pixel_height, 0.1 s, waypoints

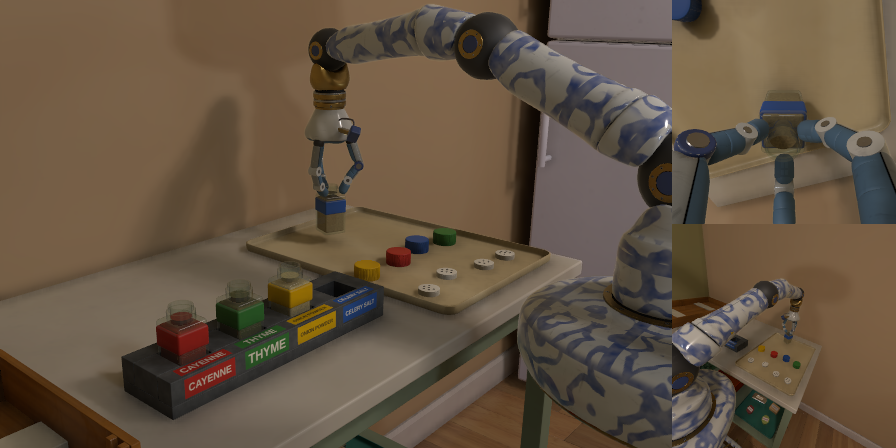R -10 331 1321, 1 100 2, -100 1 3, 29, tips 0 -23 146, 18 11 146, -20 12 146. Base. Camera 444, 0 29 96, 100 0 0

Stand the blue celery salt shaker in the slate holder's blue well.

R329182123501500501485t500508496i490494495m511493495 B501499500
